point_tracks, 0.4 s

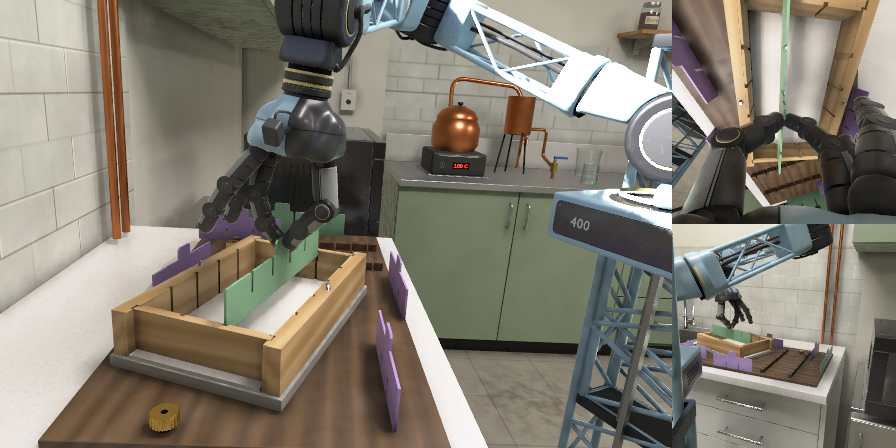R -67 11 639, -18 94 28, -93 -25 25, 0, tips 0 -11 175, 30 98 176, 0 9 177, -30 95 176. Camera 331, 6 -96 -26
0: (297.8, 140.7, 0.605)
1: (290.6, 233.6, 0.637)
2: (276.7, 229.7, 0.642)
3: (0.000, -0.011, 0.175)
4: (0.030, 0.098, 0.176)
5: (0.000, 0.009, 0.177)
6: (-0.030, 0.095, 0.176)

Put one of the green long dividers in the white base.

0: (296.6, 169.6, 0.614)
1: (290.1, 259.7, 0.646)
2: (276.4, 255.6, 0.651)
3: (0.000, 0.011, 0.163)
5: (0.000, -0.025, 0.157)
